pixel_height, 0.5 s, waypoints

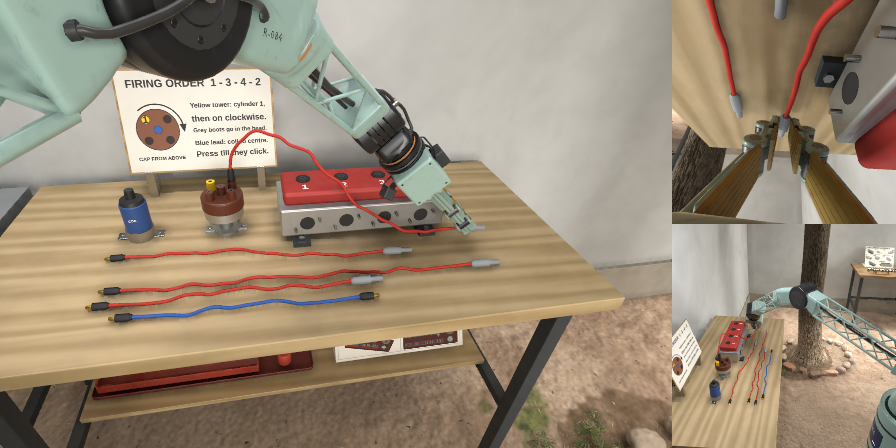R 304 503 736, 67 72 16, -16 -6 99, 16. Base. Camera 569, 2 58 82, 100 -3 0

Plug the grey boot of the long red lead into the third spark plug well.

R443193134538538544484 B500500500
